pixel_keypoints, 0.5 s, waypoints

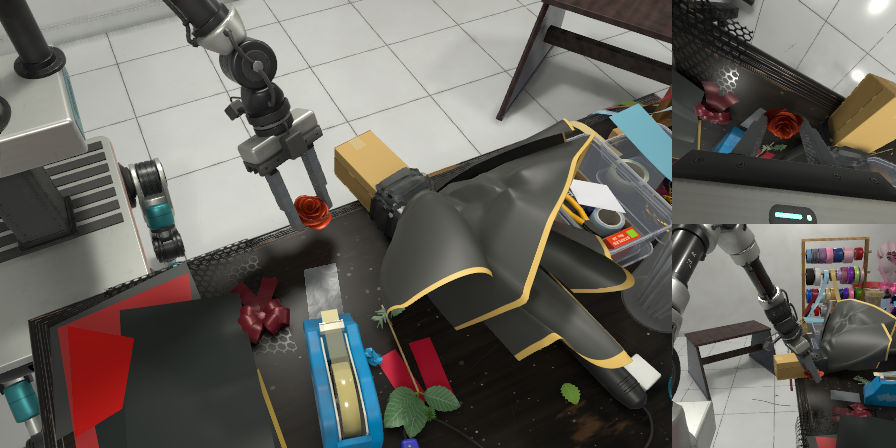R -44 -21 929, 31 79 54, 71 -57 42, 58. Camera 810, 0 -60 -80

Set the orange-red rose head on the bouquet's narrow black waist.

R516329475521442478551408476
